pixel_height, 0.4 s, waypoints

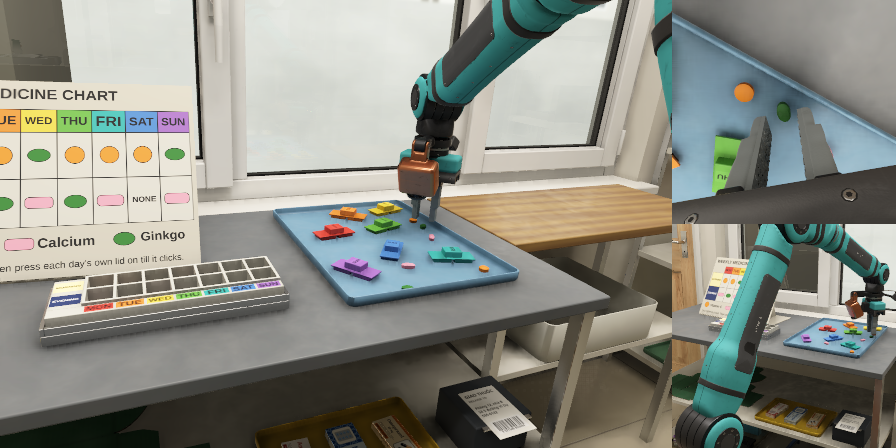R 191 294 910, 0 100 0, 91 0 -42, 24. Camera 331, 2 34 94, 100 -5 0

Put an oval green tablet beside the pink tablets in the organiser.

R422221019501501500500
